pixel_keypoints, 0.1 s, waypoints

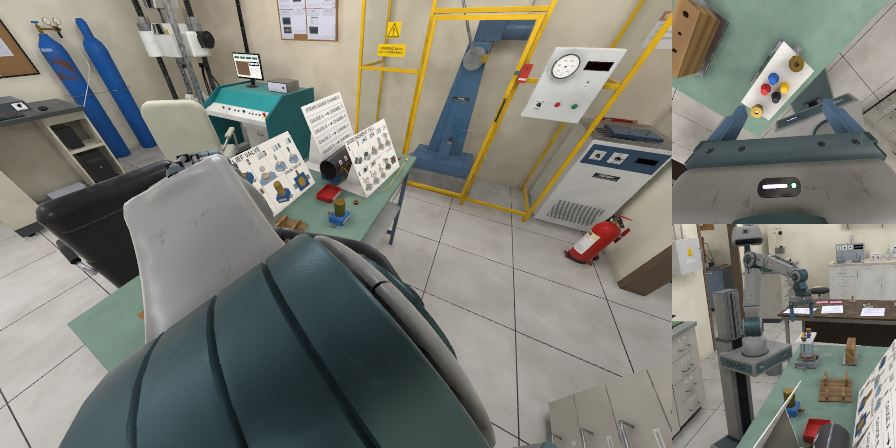R -201 91 496, 0 74 67, 96 -18 20, 110. Base. Camera 1528, 0 -75 -66

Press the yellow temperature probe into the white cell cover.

R388483458372558463439539468 B500500500
